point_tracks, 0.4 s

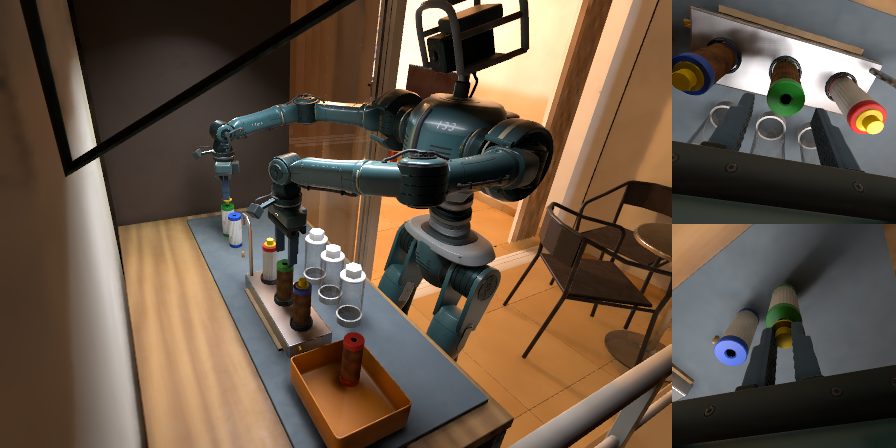R -361 -95 1295, -6 90 43, -18 -44 88, 16. L -118 68 935, -6 89 44, -52 -41 75, 58. Base. Camera 671, 7 -89 -44
0: (223.0, 158.9, 1.243)
1: (225.1, 196.3, 1.279)
2: (225.8, 192.2, 1.311)
10: (285.5, 205.7, 0.881)
11: (278.5, 244.4, 0.964)
12: (292.3, 259.7, 0.905)
base: (0.000, 0.000, 0.000)

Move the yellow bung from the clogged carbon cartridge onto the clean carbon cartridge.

0: (223.6, 165.1, 1.252)
1: (225.5, 201.1, 1.295)
2: (226.0, 198.7, 1.313)
10: (285.4, 219.2, 0.896)
11: (278.5, 256.1, 0.979)
12: (292.1, 272.0, 0.920)
